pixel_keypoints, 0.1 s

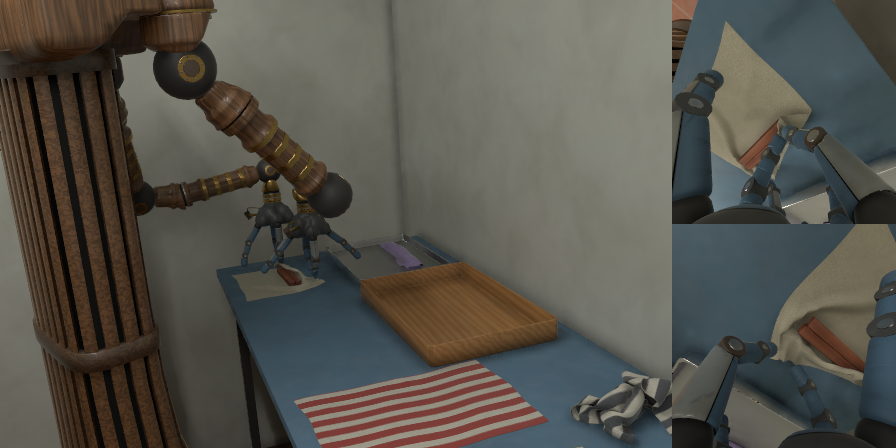R -73 134 2107, 8 96 26, -25 -23 94, 34, tips 0 -27 179, 146 0 158, 0 26 178, -145 0 158. L -183 107 2233, 12 99 9, -23 -7 97, 0, tips 0 9 180, 116 0 177, 0 -9 180, -116 0 177. Base. Camera 725, -8 -96 -26

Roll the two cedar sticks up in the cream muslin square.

R472509501477568503474563499t500500500i500500500m500500500r500500500 L439492500444546500445547500t500476484i501500500m500532477r500500501 B500500500
